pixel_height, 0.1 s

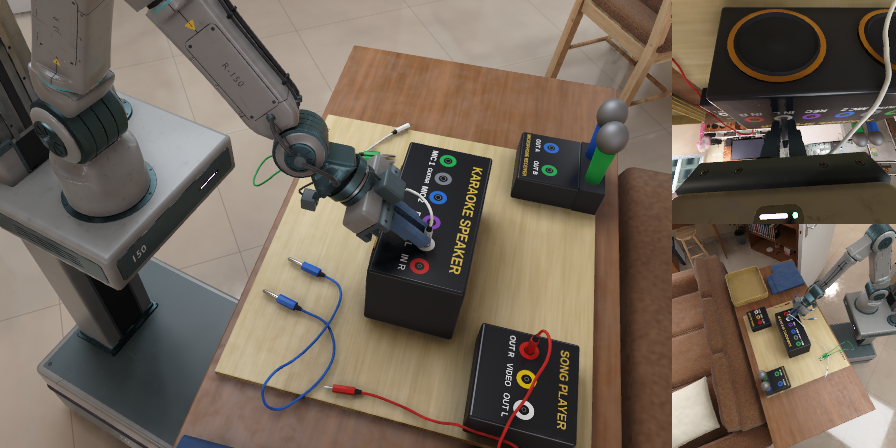R 123 683 539, 75 64 -16, 20 0 98, 10. Base. Camera 845, 0 77 63, 100 0 0

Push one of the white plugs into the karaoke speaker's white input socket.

R420232163500500500524 B500500500
